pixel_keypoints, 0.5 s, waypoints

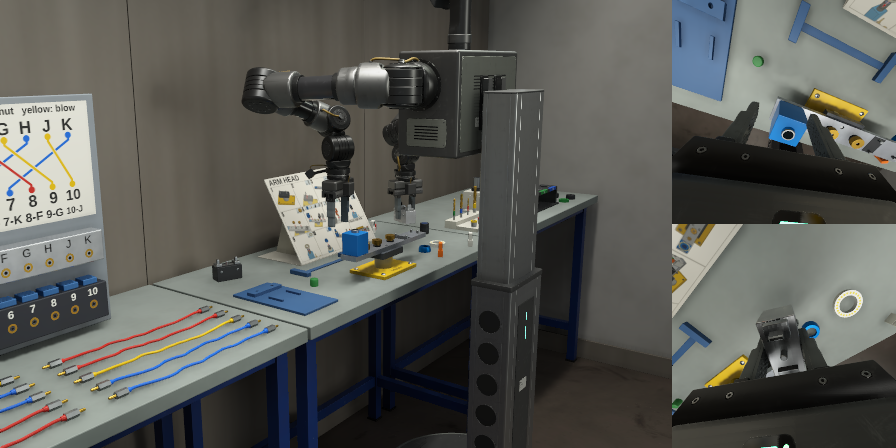R 233 -31 2370, 0 98 22, 90 -10 43, 40. L 7 -11 2016, 1 98 22, 48 -19 85, 68. Base. Camera 613, -1 -98 -22

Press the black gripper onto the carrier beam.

R577433458573489455581485461 L459444509462500508458509509 B500500500
